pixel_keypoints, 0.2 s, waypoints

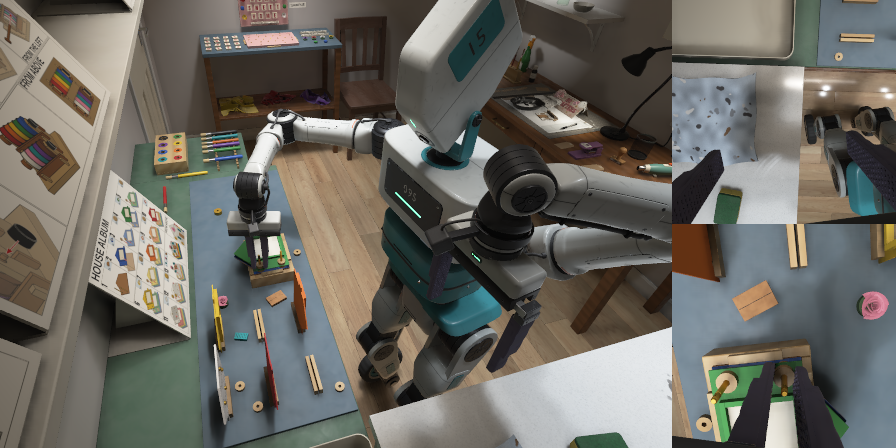R -209 106 1136, -3 76 65, -100 0 -4, 20. L 189 149 614, -3 76 65, -45 -59 67, 128. Base. Camera 912, 3 -76 -65

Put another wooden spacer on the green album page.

R419508501427557501420557501 L647565500 B500500500
